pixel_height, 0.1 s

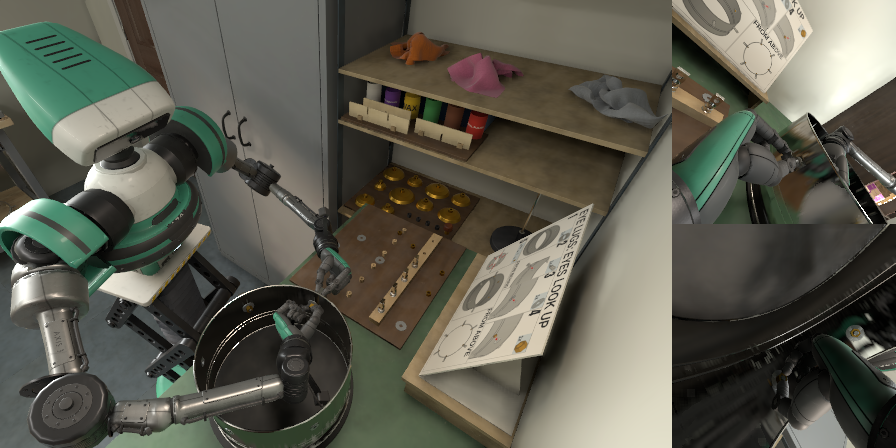R -54 716 502, 46 0 89, -75 53 39, 2, tips 18 35 106, 19 58 108, 6 44 63, -10 42 56, -22 42 51. L -31 716 538, -46 0 -89, -89 0 46, 0, tips 17 -38 124, 17 -53 126, 6 -45 63, -10 -43 56, -22 -42 51. Base. Camera 833, 0 68 73, 100 0 0

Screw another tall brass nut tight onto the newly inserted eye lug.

R311303118497500496501t500499500i500501500m500500500r500499500l500500500 L322290118504500507500t501486495i502514494m500500500r500500500l501500501 B500500500
